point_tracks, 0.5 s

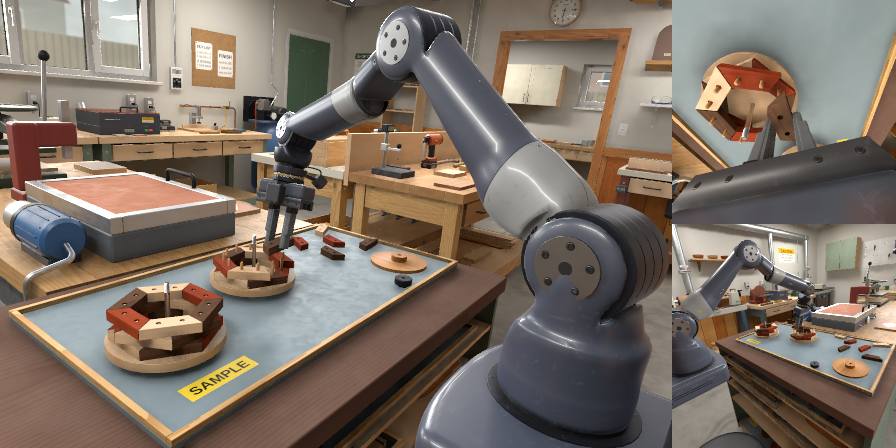R -120 35 922, -19 98 5, 85 19 -48, 27. Base. Camera 1286, 7 -96 -27
0: (286.9, 182.0, 0.916)
1: (267.1, 237.7, 0.933)
2: (285.3, 242.5, 0.911)
base: (0.000, 0.000, 0.000)

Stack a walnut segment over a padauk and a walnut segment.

0: (288.9, 188.4, 0.924)
1: (274.5, 245.2, 0.932)
2: (282.8, 247.2, 0.923)
